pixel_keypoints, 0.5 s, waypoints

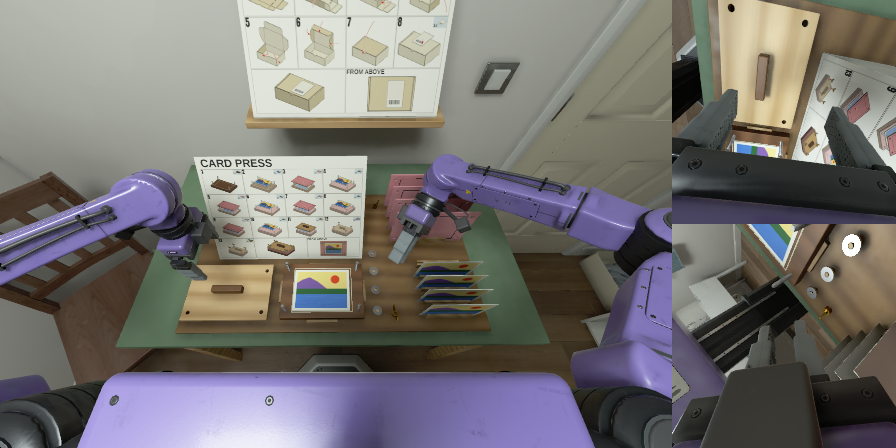R 146 77 598, -46 87 18, 50 8 86, 24. L -299 70 581, 0 54 84, 0 -84 54, 94. Base. Head 0 57. Camera 704, 0 -54 -84

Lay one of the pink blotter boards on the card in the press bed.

R605428445593507504590496504 L342502500 B500500500
